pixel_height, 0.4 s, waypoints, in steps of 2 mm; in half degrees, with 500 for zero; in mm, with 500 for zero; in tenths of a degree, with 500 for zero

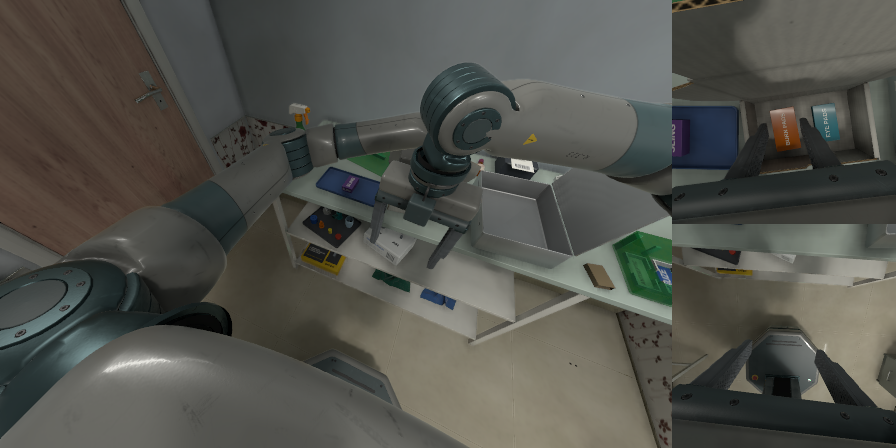R 128 367 233, -1 100 -1, 87 0 -49, 104. L 248 505 542, 9 96 25, 95 0 -31, 52. Base. Camera 1268, 0 78 62, 100 0 0

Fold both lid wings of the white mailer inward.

R437218450499540502485 L410165428498533504495 B500500500
